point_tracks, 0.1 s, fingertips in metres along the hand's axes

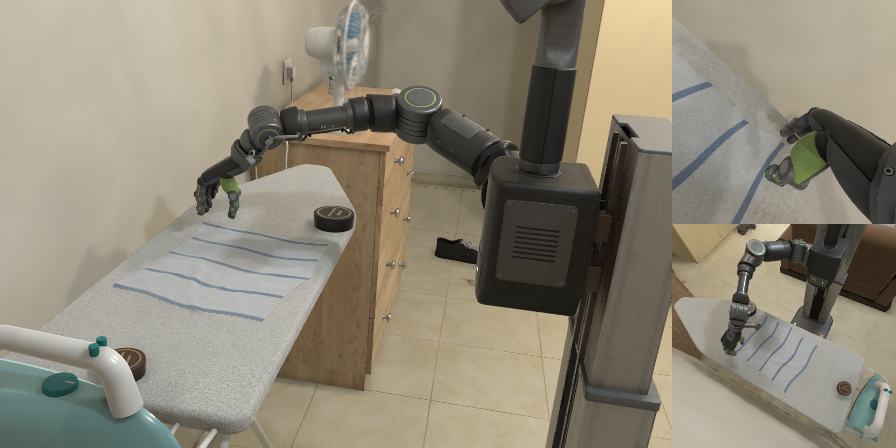R -247 -29 1402, -1 91 41, -95 -14 28, 49, tips 16 18 113, 25 83 114, 6 83 114, -11 84 111, -28 84 97. Camera 1418, 4 -93 -37
0: (212.8, 154.0, 1.353)
1: (231.3, 211.2, 1.392)
2: (201.3, 206.8, 1.411)
3 thumb: (0.016, 0.018, 0.113)
4 index: (0.025, 0.083, 0.114)
5 middle: (0.006, 0.083, 0.114)
6 ring: (-0.011, 0.084, 0.111)
7 little: (-0.028, 0.084, 0.097)

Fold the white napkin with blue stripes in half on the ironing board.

0: (211.7, 158.6, 1.354)
1: (230.4, 215.6, 1.394)
2: (200.2, 211.3, 1.412)
3 thumb: (0.016, 0.017, 0.113)
5 middle: (0.006, 0.083, 0.113)
